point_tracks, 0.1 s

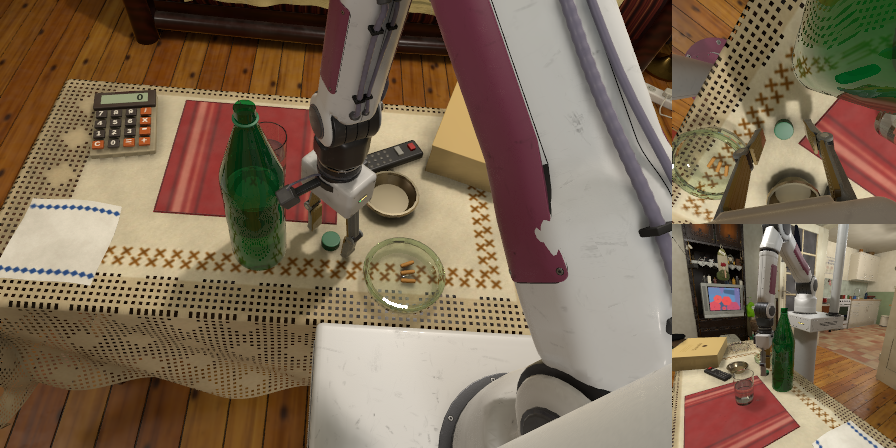R -8 17 837, -7 55 83, -73 -60 34, 66. Camera 743, 7 -55 -83
0: (335.3, 190.1, 0.737)
1: (348.8, 248.2, 0.822)
2: (312.4, 218.0, 0.851)

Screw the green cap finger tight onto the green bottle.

0: (334.8, 194.5, 0.746)
1: (345.1, 248.9, 0.834)
2: (315.1, 223.8, 0.858)
